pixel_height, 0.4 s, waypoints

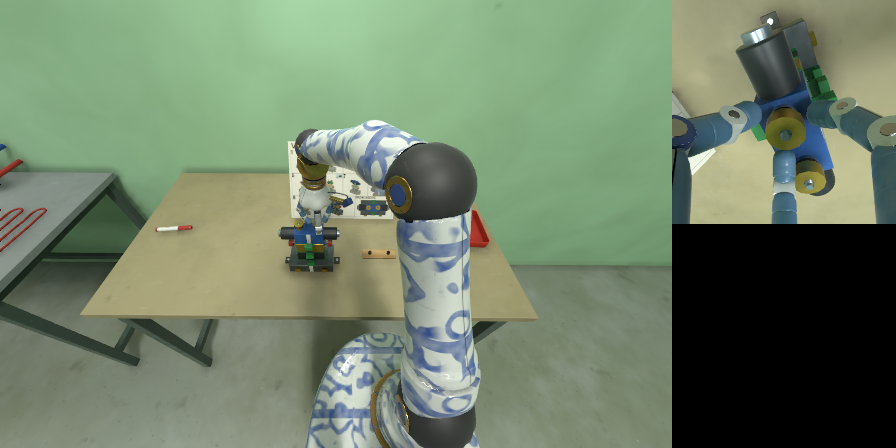R -55 531 481, -1 100 1, -78 -1 -63, 38, tips 0 -26 146, 23 14 147, -23 14 147. Base. Head 0 48. Camera 732, 0 74 67, 100 0 0

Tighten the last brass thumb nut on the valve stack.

R316222201501401499501t500500500i500500499m499500500 B500500500
